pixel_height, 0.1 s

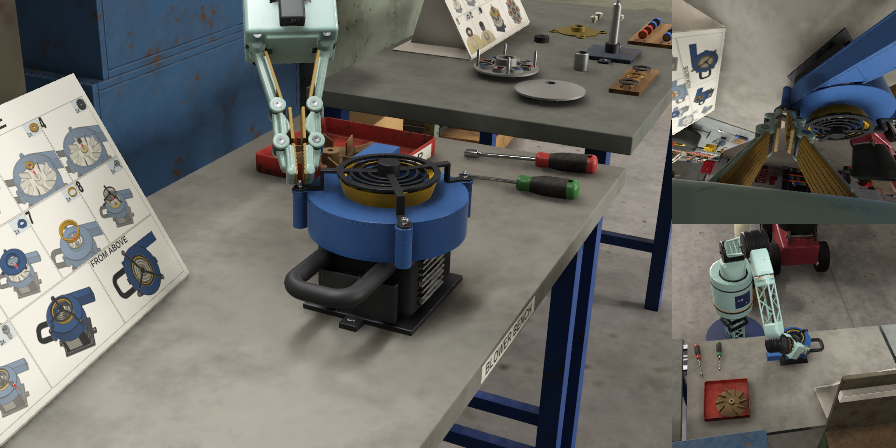R -43 427 1161, 8 72 -69, 99 0 12, 7. Base. Camera 603, 0 40 92, 100 0 0

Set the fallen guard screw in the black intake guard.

R298162176500500500515 B500500500
